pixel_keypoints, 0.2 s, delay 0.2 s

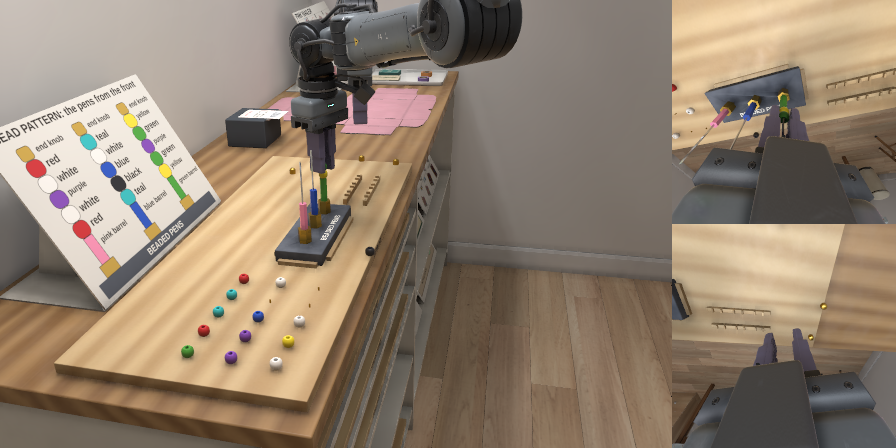R 51 -228 1317, 4 90 43, -1 -43 90, 26. L -24 -107 1100, 4 91 42, 64 -35 69, 15. Base. Camera 502, -4 -91 -42

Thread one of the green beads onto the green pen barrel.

R522252500 L482308500494403503477414496 B500500500
